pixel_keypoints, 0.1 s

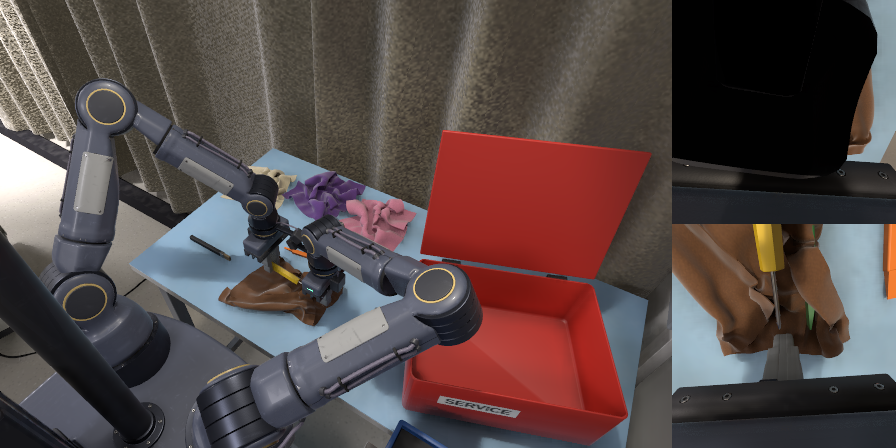R -25 178 1011, 0 69 72, 54 -61 59, 0. L -157 97 1045, 0 70 72, -54 60 -59, 17. Base. Camera 868, 0 -70 -72

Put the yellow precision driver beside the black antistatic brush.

R488560494485613493492601497 L421498507424554509431543505 B500500500
